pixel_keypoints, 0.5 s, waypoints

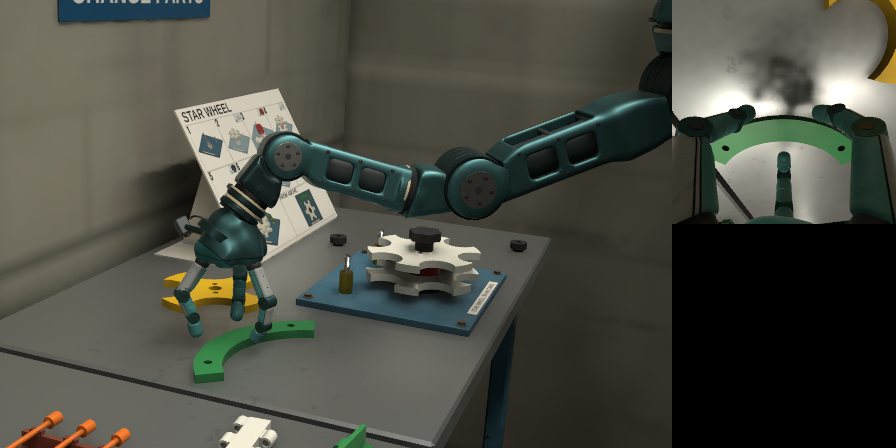R -146 136 1212, -5 96 26, 91 -7 41, 76, tips 0 -46 152, 40 23 152, -40 23 153. Base. Camera 485, 5 -96 -26

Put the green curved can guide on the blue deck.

R395536504358667503427654504t500500500i500500500m501500500 B500500500
